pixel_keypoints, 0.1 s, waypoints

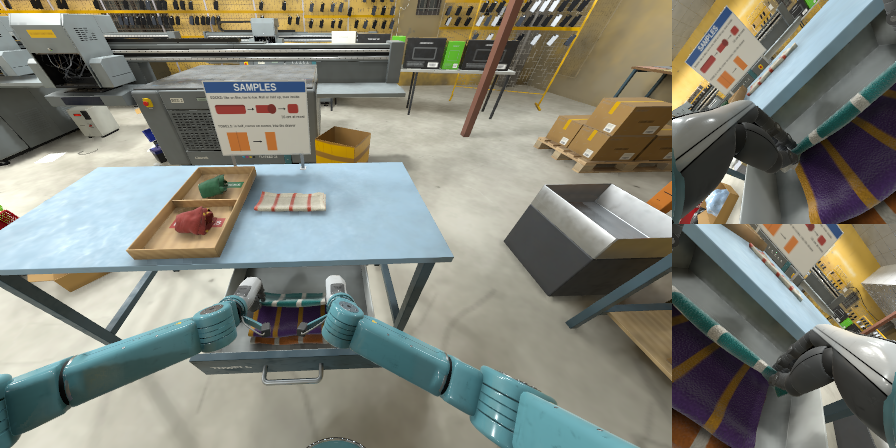R -6 217 653, 0 57 82, -3 -82 57, 1, tips 17 36 124, 22 53 126, 8 51 126. L -220 221 649, -1 57 82, 3 82 -57, 2, tips 14 -34 125, 22 -51 126, 6 -50 126. Base. Head 0 42. Camera 1383, 0 -74 -67

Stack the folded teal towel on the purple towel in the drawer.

R497597506497626497497620491t503537482i497476488m496487493 L410600505423629497423623491t505463482i496526486m499514492 B500500500 E505495
